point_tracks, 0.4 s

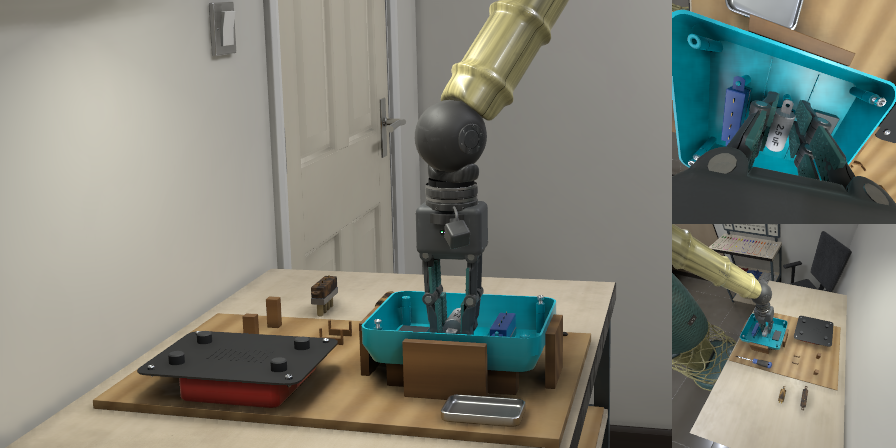R 147 119 1370, 4 98 21, -95 -3 31, 25. Base. Camera 1339, -4 -98 -20
0: (451.1, 224.6, 1.345)
1: (470.6, 319.2, 1.363)
2: (435.0, 317.3, 1.377)
base: (0.000, 0.000, 0.000)

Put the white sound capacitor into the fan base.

0: (451.0, 229.7, 1.345)
1: (460.4, 323.7, 1.367)
2: (444.7, 322.8, 1.373)
